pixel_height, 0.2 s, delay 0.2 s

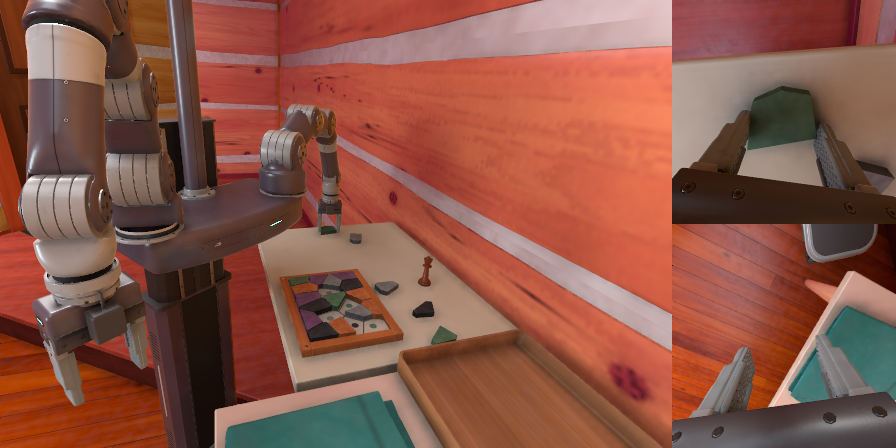R -269 362 351, -1 100 0, 60 0 80, 65. L 3 593 1400, 0 100 -1, 100 0 5, 67. Base. Camera 614, 2 38 93, 100 -5 0

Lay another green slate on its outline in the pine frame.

R107371252 L328221053500500500492 B500500500
